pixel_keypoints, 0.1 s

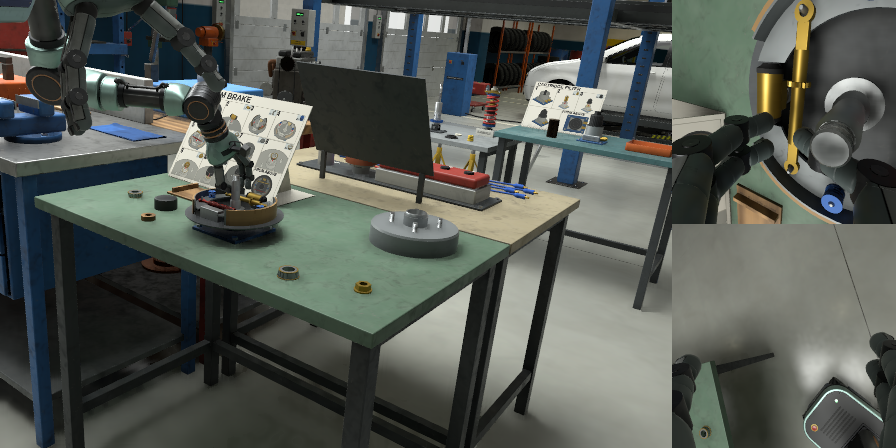R -185 -127 611, 35 92 16, -75 37 -55, 126, tips 0 -75 146, 12 74 147, -12 74 147. L -232 -89 1482, 25 75 62, -55 63 -55, 14, tips 0 16 145, 12 -16 147, -12 -15 146. Base. Camera 490, 8 -95 -31

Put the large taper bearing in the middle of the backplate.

R265137500i500500500m500500500 L385379499398449497409433500t500501500i500500500 B500500500
